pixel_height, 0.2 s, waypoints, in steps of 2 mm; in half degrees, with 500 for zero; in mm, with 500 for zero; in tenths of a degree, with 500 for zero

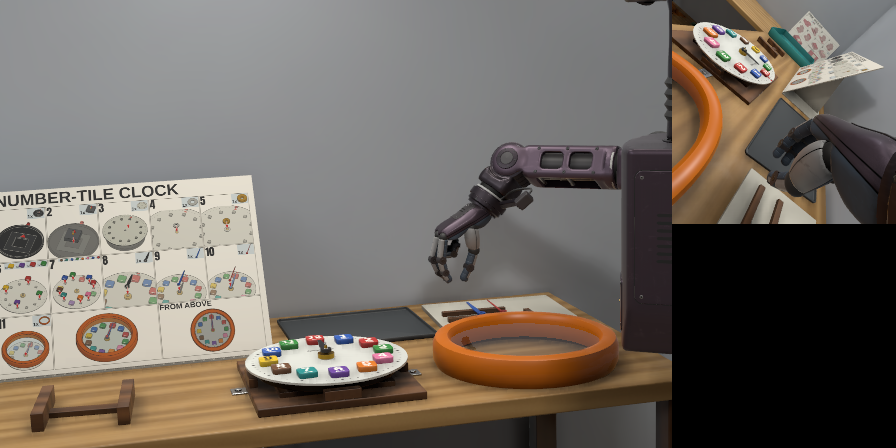R 178 402 1782, -5 100 -1, -98 -6 -17, 15, tips 13 26 105, 20 53 106, 5 53 106, -8 34 55, -18 33 50. Base. Camera 1276, -1 17 99, 100 4 0

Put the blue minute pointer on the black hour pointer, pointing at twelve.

R471281426500501501501t500500500i500500500m500500500l500500500 B500500500
